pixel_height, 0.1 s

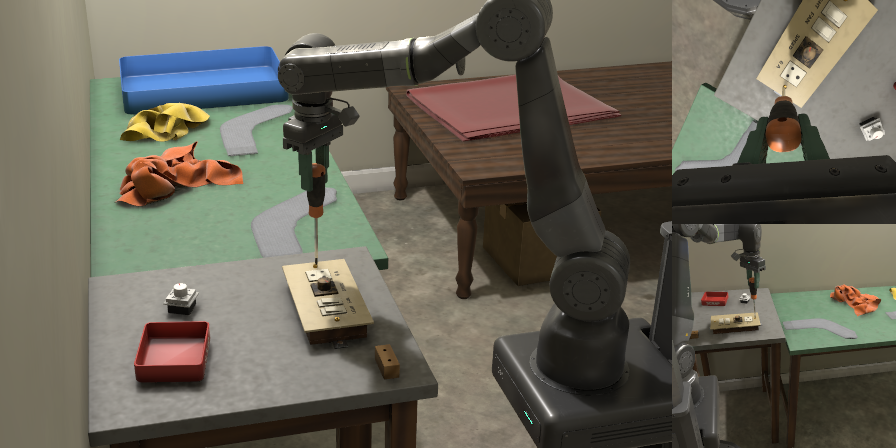R -46 744 1633, 0 100 0, -62 0 -78, 31. Base. Camera 960, 0 45 89, 100 1 0

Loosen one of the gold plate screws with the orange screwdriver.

R313181211500495501491 B500500500
